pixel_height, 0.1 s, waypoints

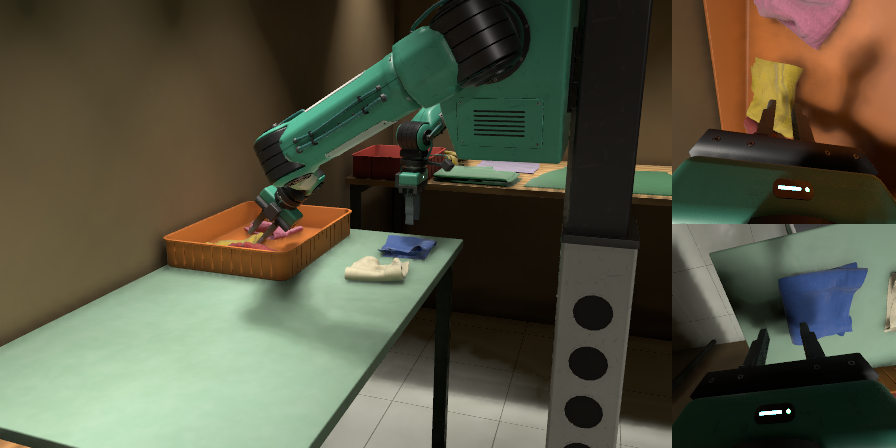R 194 416 1632, 0 100 0, -37 0 -93, 46. L -201 445 1584, -61 75 25, 70 66 -28, 24. Base. Camera 489, 0 26 97, 100 1 0

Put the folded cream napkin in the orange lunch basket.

R411216073500500500500 L260226064495500489500 B500500500
